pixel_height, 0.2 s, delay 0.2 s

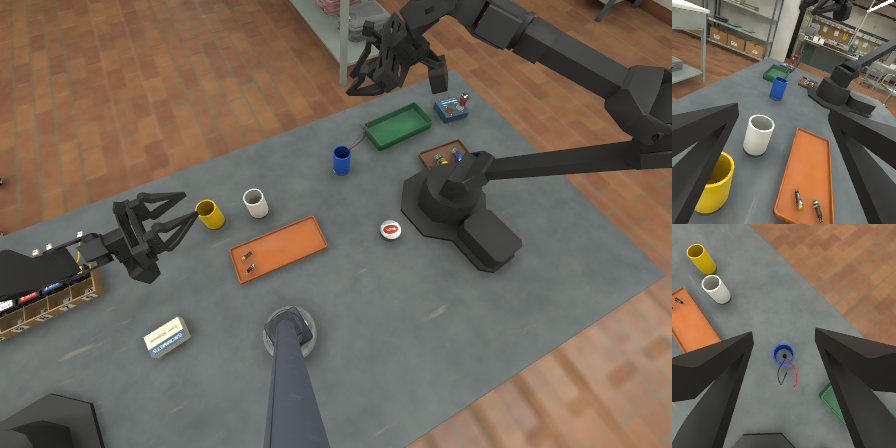R 35 383 487, -62 77 13, 18 -2 98, 45. L -277 480 274, 79 13 60, 61 -25 -75, 66. Camera 648, 0 89 45, 100 0 0

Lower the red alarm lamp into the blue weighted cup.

done
